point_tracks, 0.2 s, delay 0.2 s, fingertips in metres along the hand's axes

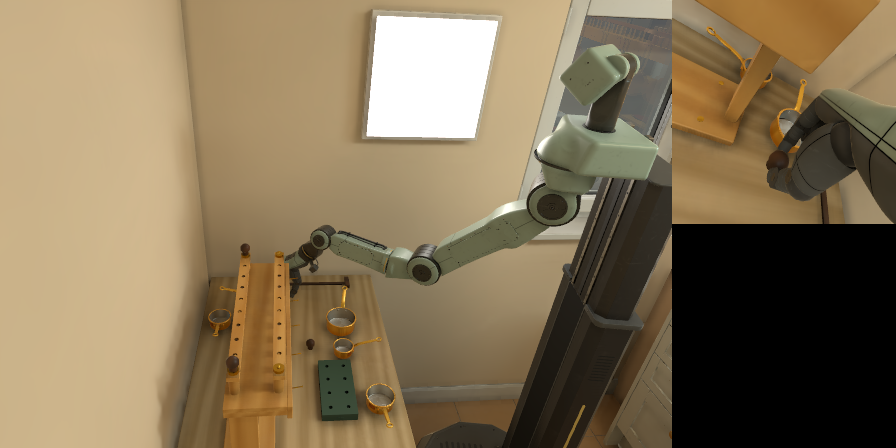R -175 236 1684, -5 86 50, -99 -12 12, 12, tips 20 35 148, 21 78 150, 8 54 76, -13 51 68. Base. Camera 1147, 5 -86 -51
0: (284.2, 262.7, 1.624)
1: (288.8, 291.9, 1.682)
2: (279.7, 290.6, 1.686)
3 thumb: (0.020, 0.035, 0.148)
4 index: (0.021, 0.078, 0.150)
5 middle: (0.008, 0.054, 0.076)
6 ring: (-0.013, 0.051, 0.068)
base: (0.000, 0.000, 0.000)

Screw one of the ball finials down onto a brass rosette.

0: (284.1, 253.7, 1.606)
1: (287.1, 283.3, 1.665)
2: (281.4, 282.5, 1.667)
3 thumb: (0.021, 0.045, 0.146)
4 index: (0.022, 0.067, 0.148)
5 middle: (0.008, 0.054, 0.075)
6 ring: (-0.013, 0.051, 0.067)
